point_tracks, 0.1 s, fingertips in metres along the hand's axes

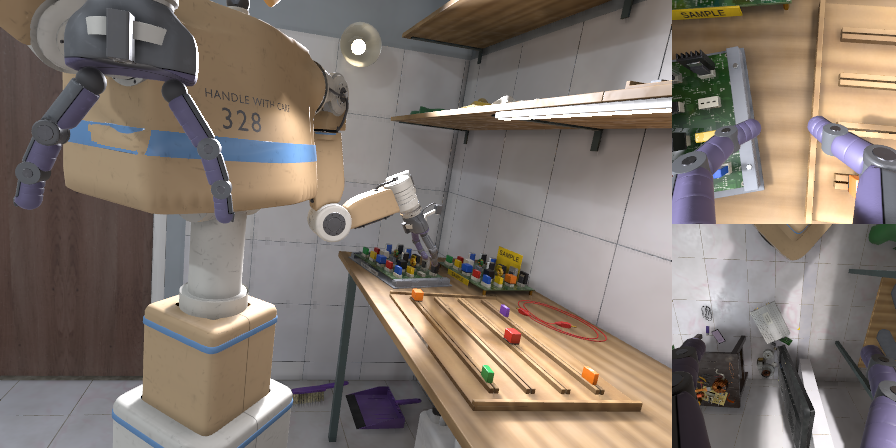R -166 -20 338, -11 98 19, 98 7 20, 126, tips 0 -74 146, 0 74 147. L 268 98 1196, 40 86 32, 27 22 -94, 39, tips 0 28 146, 0 -27 146. Base. Camera 1204, 11 -97 -19
0: (133.6, 42.0, 0.315)
1: (30.0, 190.2, 0.324)
2: (223.4, 205.5, 0.353)
3 thumb: (0.000, -0.074, 0.146)
4 index: (0.000, 0.074, 0.147)
10: (414.1, 221.1, 1.158)
11: (433.1, 260.3, 1.169)
12: (423.3, 254.1, 1.224)
13 thumb: (0.000, 0.028, 0.146)
14 index: (0.000, -0.027, 0.146)
base: (0.000, 0.000, 0.000)

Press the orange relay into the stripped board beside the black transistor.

0: (133.1, 42.0, 0.315)
1: (29.8, 190.4, 0.324)
2: (223.2, 205.4, 0.353)
10: (408.7, 226.3, 1.114)
11: (428.5, 267.4, 1.120)
12: (419.6, 260.9, 1.176)
